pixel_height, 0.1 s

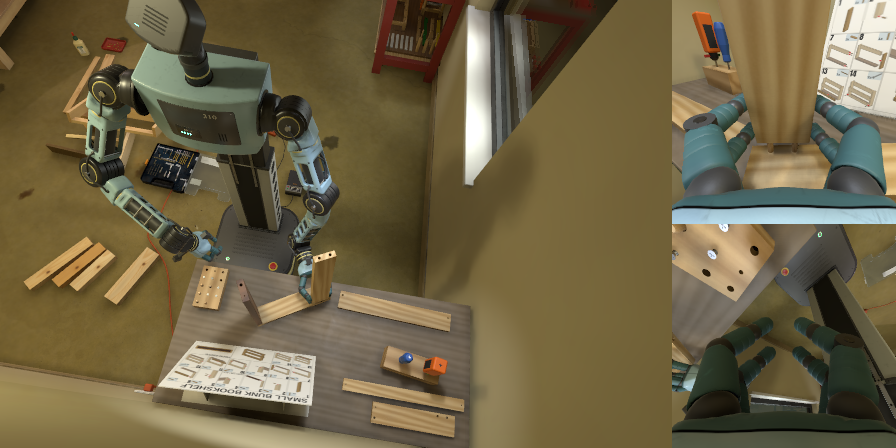R -331 1328 479, 29 93 24, -60 -2 80, 21, tips 19 -19 131, 19 18 131, -19 18 131, -19 -18 131. L 50 1367 322, 36 1 -93, -93 2 -36, 56, tips 18 33 130, 19 -39 131, -19 -38 131, -19 35 131. Base. Camera 1441, 7 91 40, 100 -8 0

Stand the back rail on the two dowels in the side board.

R212246114500500500501t500500500i500500500m500499500r500500500 L318295072500500500485t500458480i501564460m500563459r501440460 B500500500
